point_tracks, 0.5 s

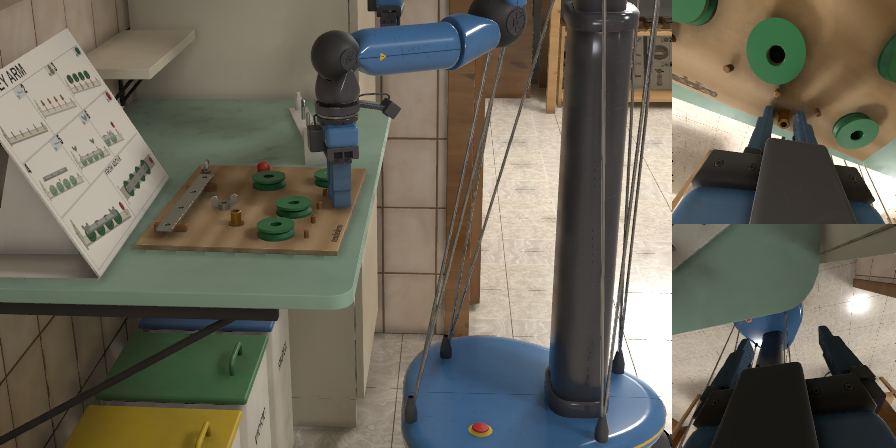R 113 -360 2194, 3 93 36, 13 -36 92, 94. L 6 -45 1690, 3 93 36, -16 -36 92, 31. Base. Camera 597, -2 -93 -36
0: (389.6, -11.7, 2.150)
1: (387.8, 53.6, 2.141)
2: (392.3, 41.8, 2.246)
10: (336.6, 120.8, 1.646)
11: (336.0, 188.9, 1.713)
12: (341.2, 199.6, 1.666)
base: (0.000, 0.000, 0.000)

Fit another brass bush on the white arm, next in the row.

0: (389.5, -11.6, 2.150)
1: (387.7, 53.6, 2.141)
2: (392.2, 41.8, 2.246)
10: (336.5, 120.6, 1.646)
11: (336.8, 190.9, 1.703)
12: (339.9, 197.1, 1.676)
